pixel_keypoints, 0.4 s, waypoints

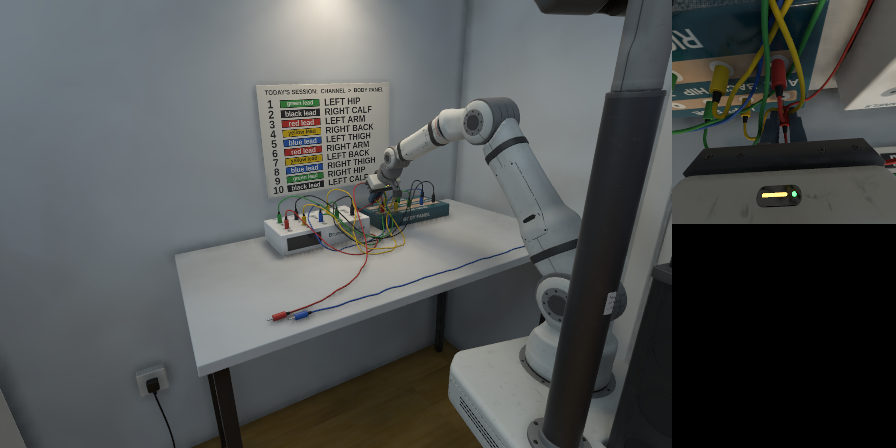R 140 -93 1303, -25 54 81, -90 18 -40, 12. Base. Camera 427, -4 -95 -32

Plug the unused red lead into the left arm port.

R548430500539460498534462502 B500500500
